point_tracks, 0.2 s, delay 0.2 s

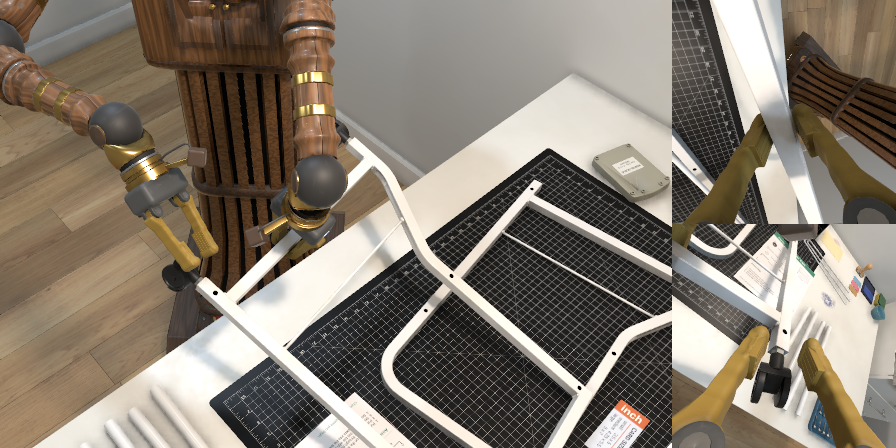R -199 41 1084, 53 84 11, -42 37 -83, 30. L -74 28 1180, -25 41 88, -74 -66 10, 18. Camera 1878, 1 -65 -76
0: (150.0, 180.7, 1.071)
1: (206.2, 245.0, 1.105)
2: (186.0, 259.0, 1.063)
10: (304.1, 208.3, 1.075)
11: (278.8, 232.8, 1.182)
12: (296.8, 249.0, 1.179)

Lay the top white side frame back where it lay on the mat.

0: (122.7, 128.0, 1.101)
1: (181.5, 189.4, 1.138)
2: (157.6, 204.6, 1.097)
10: (304.0, 207.4, 1.074)
11: (283.0, 235.6, 1.181)
12: (292.5, 244.3, 1.179)
